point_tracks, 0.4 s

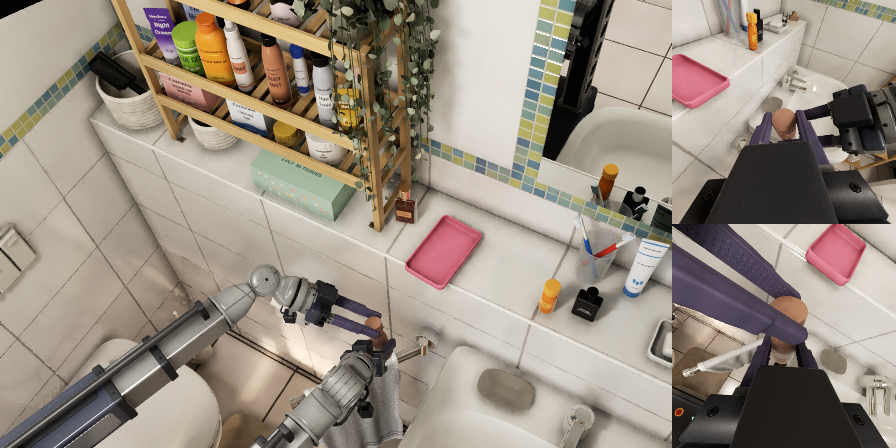R 93 246 1504, 34 -16 93, 94 -4 -35, 33. L 75 200 1463, 90 38 20, -13 68 -72, 34. Camera 1393, -9 -55 -83
0: (362.4, 362.6, 1.393)
1: (368.1, 342.7, 1.514)
2: (392.7, 343.1, 1.495)
10: (317.9, 301.7, 1.439)
11: (371.3, 334.1, 1.443)
12: (373.8, 313.0, 1.482)

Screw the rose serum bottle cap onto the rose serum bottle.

0: (364.3, 363.9, 1.391)
1: (371.3, 342.4, 1.509)
2: (389.1, 342.7, 1.497)
10: (319.9, 303.9, 1.438)
11: (373.1, 333.6, 1.451)
12: (374.9, 318.4, 1.477)
